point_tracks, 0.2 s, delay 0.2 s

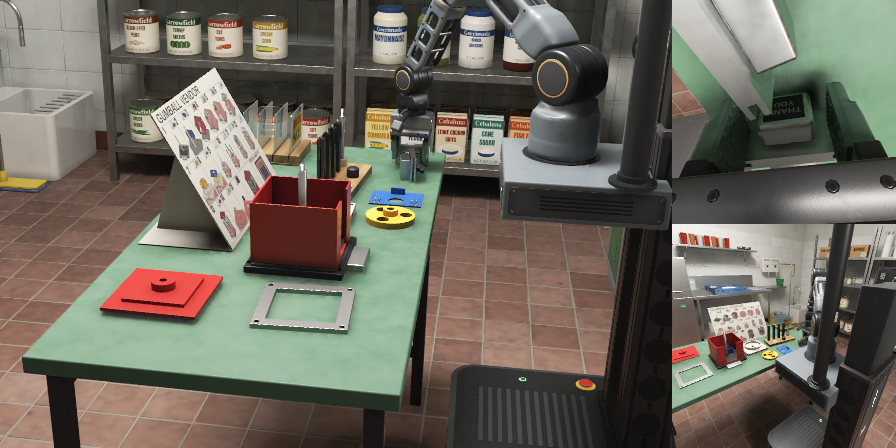R 182 -172 2295, -2 93 37, -97 -10 21, 62. Base. Camera 718, 2 -93 -37
0: (411.3, 105.1, 2.251)
1: (425.6, 154.2, 2.287)
2: (392.5, 151.4, 2.304)
base: (0.000, 0.000, 0.000)

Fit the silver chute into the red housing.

0: (411.3, 105.6, 2.251)
1: (417.5, 154.0, 2.291)
2: (400.5, 152.5, 2.300)
